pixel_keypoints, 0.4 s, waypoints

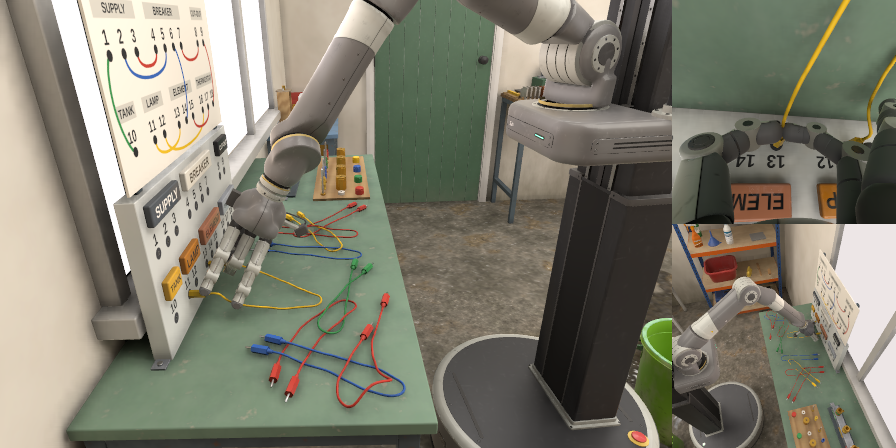R -214 86 885, -50 82 28, 10 38 -92, 0, tips 0 -13 156, 30 113 166, 0 7 157, -30 113 167. Camera 479, -4 -91 -41

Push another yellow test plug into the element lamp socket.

R410490501384558501383565501t500516491i500495503m500478486r500497502
